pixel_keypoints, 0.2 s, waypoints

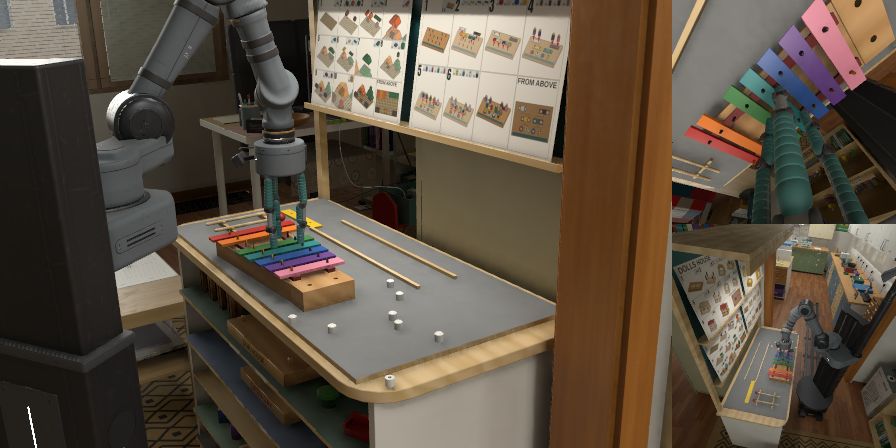R -107 25 1541, 3 95 30, 44 26 -86, 52. Base. Camera 586, -4 -95 -31

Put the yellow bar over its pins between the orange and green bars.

R446425510446501511454516509 B500500500
